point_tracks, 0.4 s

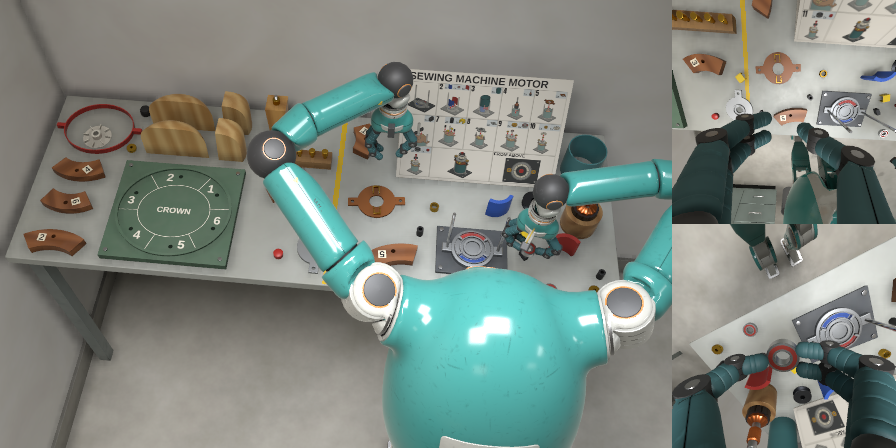R 441 57 1719, 2 52 85, -87 -40 27, 26, tips 0 -24 130, 12 19 131, -12 19 131. L 122 -165 1700, 1 53 85, 100 8 -6, 27, tips 0 23 146, 12 -21 147, -12 -21 147. Base. Camera 1668, -1 -53 -85
0: (538.1, 220.3, 1.616)
1: (536.5, 251.9, 1.713)
2: (517.6, 243.5, 1.725)
3: (0.000, -0.024, 0.130)
4: (0.012, 0.019, 0.131)
5: (-0.012, 0.019, 0.131)
10: (391.3, 116.0, 1.598)
11: (398.9, 151.0, 1.699)
12: (378.1, 149.5, 1.702)
13: (0.000, 0.023, 0.146)
14: (0.012, -0.021, 0.147)
15: (-0.012, -0.021, 0.147)
base: (0.000, 0.000, 0.000)

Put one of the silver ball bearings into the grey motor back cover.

0: (499.9, 198.9, 1.646)
1: (496.5, 230.9, 1.743)
2: (485.9, 222.8, 1.755)
3: (0.000, -0.018, 0.128)
4: (0.012, 0.014, 0.129)
5: (-0.012, 0.015, 0.129)
10: (391.2, 116.0, 1.599)
11: (398.9, 151.0, 1.699)
12: (378.0, 149.5, 1.702)
14: (0.012, -0.022, 0.147)
15: (-0.012, -0.022, 0.147)
